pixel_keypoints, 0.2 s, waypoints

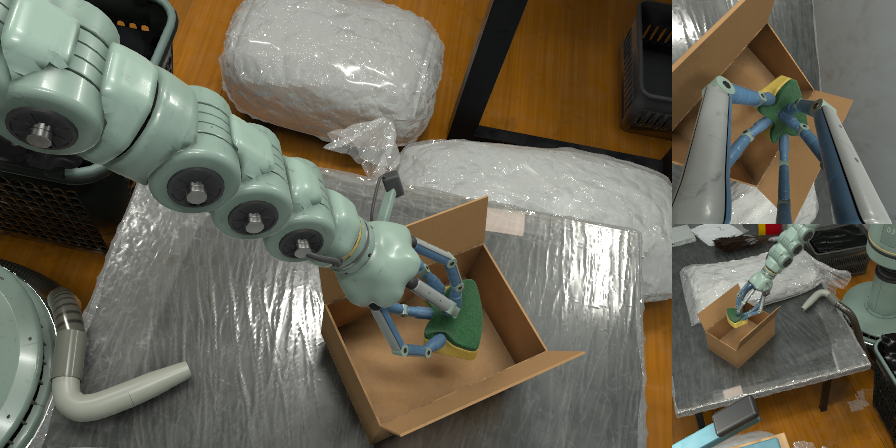R 133 102 829, 60 40 69, 22 75 -62, 33, tips 0 -30 190, 7 -2 194, -1 -2 191, -22 30 190, -22 -7 191. Camera 1341, 6 -48 -88

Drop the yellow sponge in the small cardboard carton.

R554574500601597502616656499t500506498i477507489m492489493r504494499l513504495
